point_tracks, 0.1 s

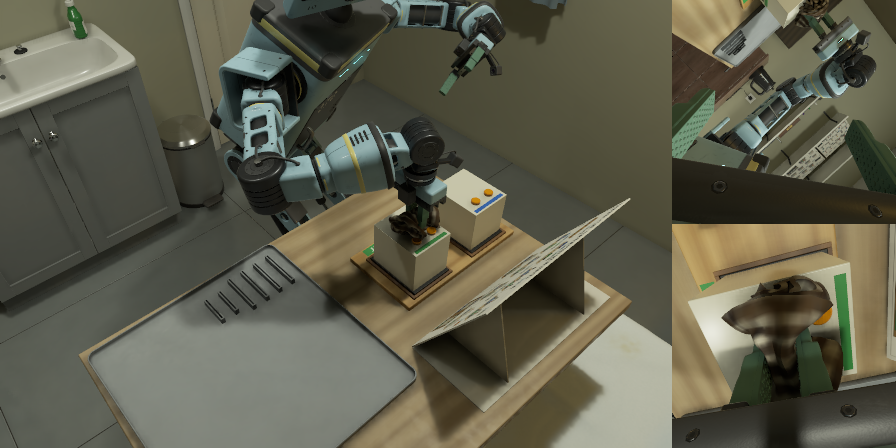R 173 -8 1251, 5 72 69, 63 52 -58, 19. L 307 -370 1481, -51 74 -44, 35 -29 -89, 110. Base. Camera 1029, -4 -72 -69
0: (418.6, 175.9, 1.168)
1: (409.1, 214.5, 1.263)
2: (422.2, 223.9, 1.240)
10: (474.6, 49.3, 1.534)
11: (469.6, 64.1, 1.424)
12: (442.2, 90.3, 1.539)
base: (0.000, 0.000, 0.000)

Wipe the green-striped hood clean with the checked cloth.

0: (403.9, 185.2, 1.151)
1: (396.6, 224.7, 1.243)
2: (406.7, 232.3, 1.225)
10: (474.5, 49.4, 1.534)
11: (469.5, 64.2, 1.423)
12: (442.2, 90.4, 1.539)
